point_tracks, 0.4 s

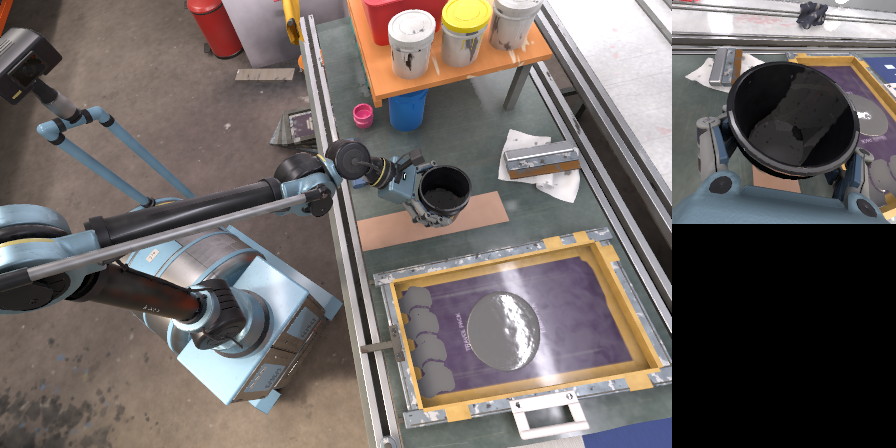R 244 -55 818, 88 30 37, -18 93 -32, 97. Camera 893, -15 -40 -90
0: (399.3, 180.8, 0.774)
1: (444.4, 176.0, 0.837)
2: (439.7, 223.0, 0.800)

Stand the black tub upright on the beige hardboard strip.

0: (394.8, 190.0, 0.833)
1: (436.4, 188.3, 0.895)
2: (434.6, 224.9, 0.857)
